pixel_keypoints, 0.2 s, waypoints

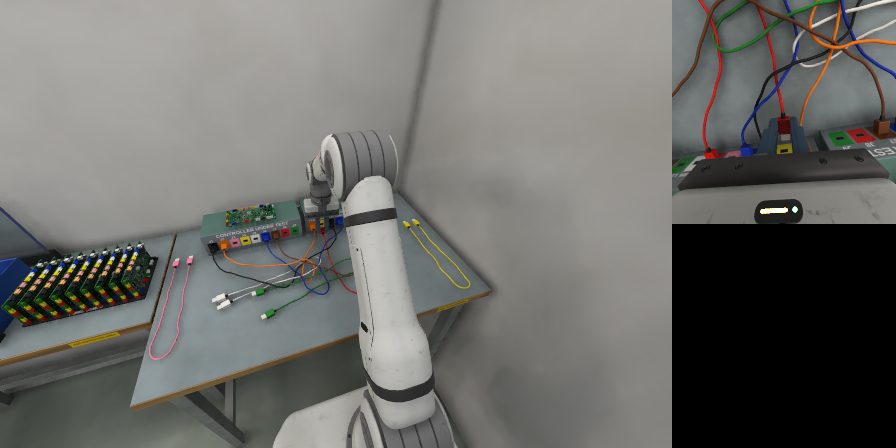R -49 17 867, 0 77 64, -98 12 -15, 17. Base. Camera 644, 0 -77 -64

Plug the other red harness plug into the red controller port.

R469459484475502485469503487 B500500500
